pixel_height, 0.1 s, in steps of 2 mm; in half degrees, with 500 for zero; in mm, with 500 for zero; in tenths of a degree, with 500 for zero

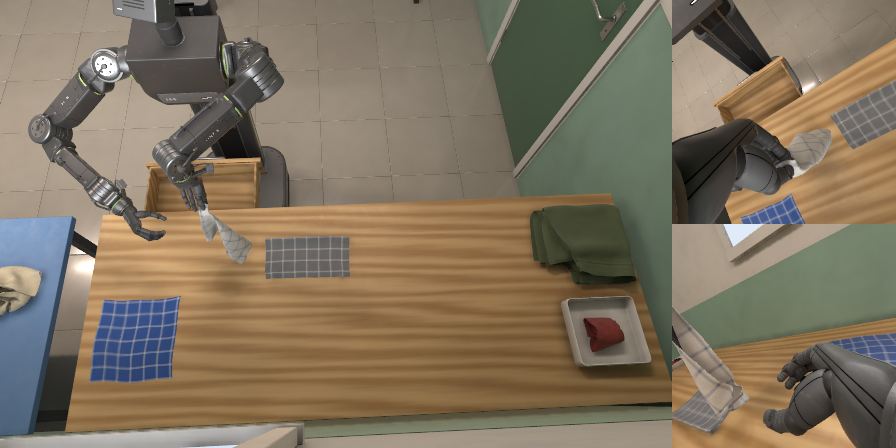R -547 1250 510, 88 47 5, 7 -3 -100, 34, tips 12 16 104, 18 63 105, 3 62 105, -11 63 102, -23 65 92. L -368 1080 496, 16 75 -64, 19 -66 -73, 0, tips 13 -40 101, 18 -46 105, 3 -46 104, -11 -43 103, -23 -44 92. Base. Camera 2217, 0 92 38, 100 0 0

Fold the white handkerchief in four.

R162225483500499499501t500500500i500500500m500500500r500500500l500500500 L202206569500502500500t501494497i499506498m500501500r500500500l500500500 B500500500
